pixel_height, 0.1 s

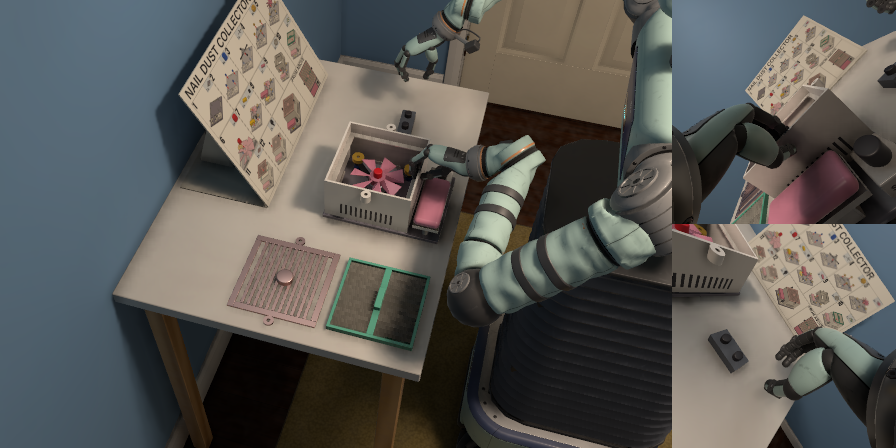R 180 1069 1261, 0 100 0, -100 0 -2, 30, tips 13 18 104, 20 60 105, 5 60 105. L 171 1073 973, -45 88 13, 83 47 -28, 1, tips 13 -35 102, 20 -48 105, 5 -48 105. Base. Camera 1166, 1 78 62, 100 -1 0

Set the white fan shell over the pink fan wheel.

R415074097500500500501t500500500i500500500m500500500 L420173095500500500503t500502499i500498499m500498499 B500500500
